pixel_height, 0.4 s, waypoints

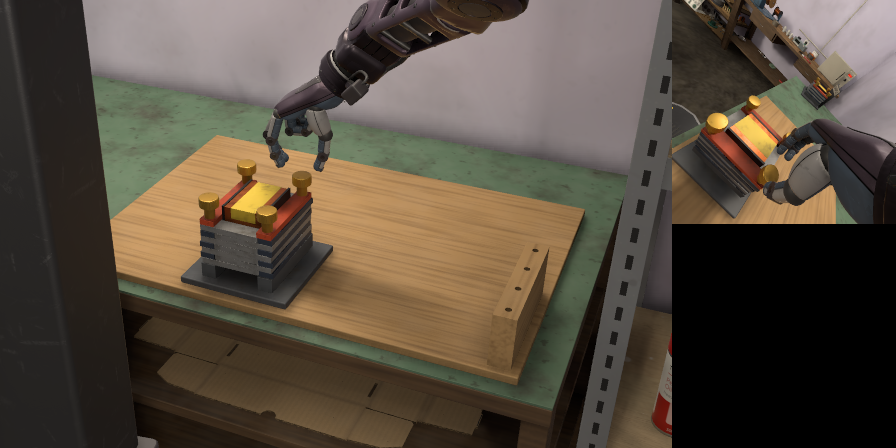R -40 544 1076, 0 100 0, -95 0 30, 36, tips 13 15 105, 19 63 105, 5 64 105, -8 34 55, -18 33 50. Base. Camera 700, 1 51 86, 100 -1 0

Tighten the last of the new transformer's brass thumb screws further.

R282166168500448500499t500500500i499500500m500500500r500500501l500500500 B500500500
